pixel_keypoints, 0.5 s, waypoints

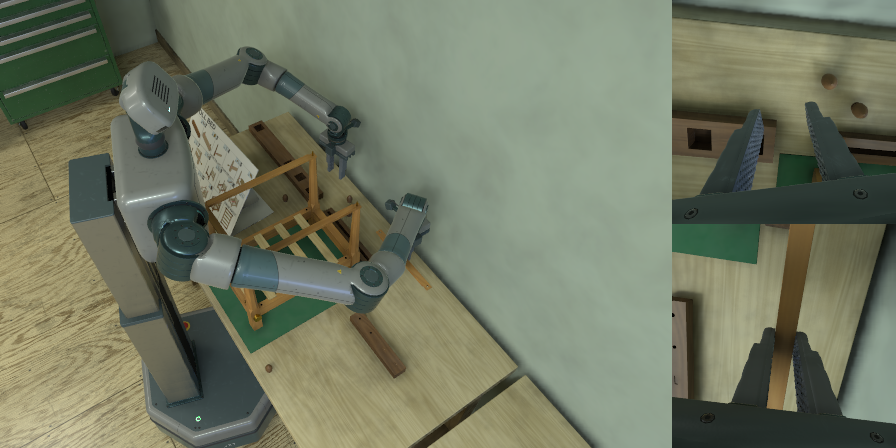R 214 109 1802, -2 60 80, 83 -44 34, 19. L 1 -194 2099, -2 60 80, 74 55 -39, 44. Base. Camera 2448, 2 -60 -80

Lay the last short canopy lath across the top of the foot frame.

R546443472540483475546478472 L514419517520458516507445516 B500500500
